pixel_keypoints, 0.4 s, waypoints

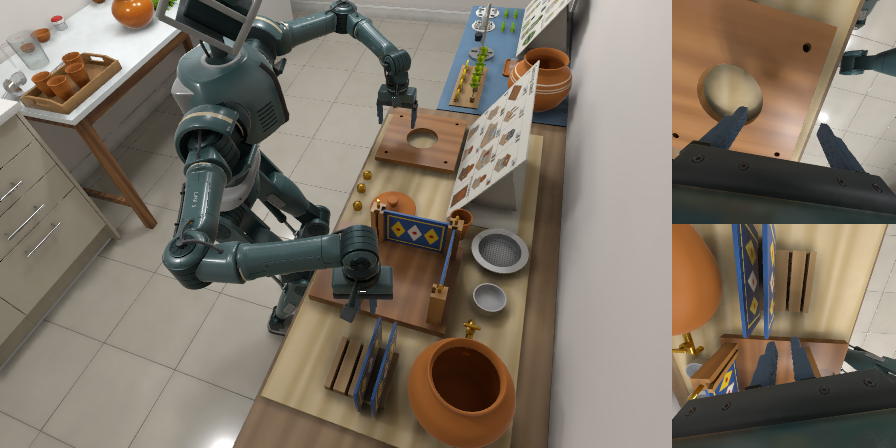R 59 169 859, 10 62 77, -99 1 12, 20. L 198 -332 1367, 10 63 77, -93 -21 29, 96. Base. Camera 955, -9 -62 -78

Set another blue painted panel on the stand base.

R527642445540687447520678455 L560298500 B500500500
